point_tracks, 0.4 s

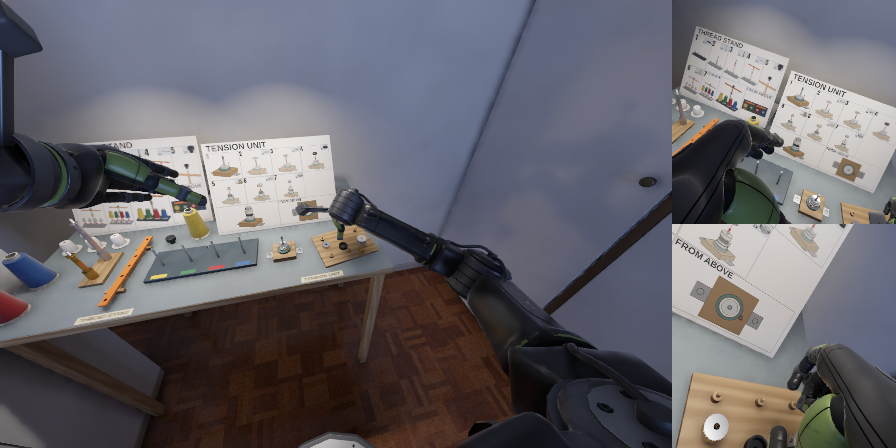R 13 13 700, 1 66 76, 4 -75 65, 24, tips 16 20 106, 17 74 107, 6 43 74, -10 40 66, -22 39 59. L -236 -57 343, 52 17 84, 74 39 -54, 96, tips 15 12 123, 21 -106 124, 4 -106 125, -13 -107 122, -28 -104 102. Camera 522, 0 -77 -63
0: (339.4, 199.0, 0.609)
1: (338.9, 232.7, 0.686)
2: (339.3, 222.0, 0.714)
3: (0.016, 0.020, 0.106)
4: (0.017, 0.074, 0.107)
5: (0.006, 0.043, 0.074)
6: (-0.010, 0.040, 0.066)
7: (-0.022, 0.039, 0.059)
10: (59.3, 150.7, 0.242)
11: (196.2, 198.1, 0.311)
12: (168.0, 175.2, 0.374)
13: (0.015, 0.012, 0.123)
14: (0.021, -0.106, 0.124)
15: (0.004, -0.106, 0.125)
16: (-0.013, -0.107, 0.122)
17: (-0.028, -0.104, 0.102)

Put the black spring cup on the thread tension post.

0: (343.4, 208.2, 0.630)
1: (342.1, 244.2, 0.689)
2: (343.4, 234.6, 0.723)
6: (-0.010, 0.040, 0.065)
7: (-0.021, 0.039, 0.059)
10: (59.3, 150.7, 0.242)
11: (196.3, 198.1, 0.311)
12: (168.0, 175.2, 0.374)
